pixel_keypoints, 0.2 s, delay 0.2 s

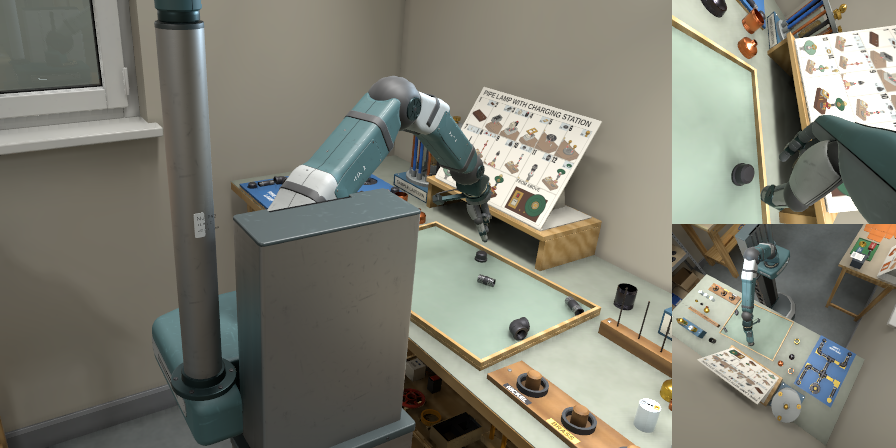R 375 20 1570, 31 90 30, 28 -39 88, 24, tips 15 19 125, 16 74 126, 6 43 75. Base. Camera 743, 3 -91 -41

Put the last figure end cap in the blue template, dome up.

R633465509644534511645524507t500500500i500500500m500500500 B500500500
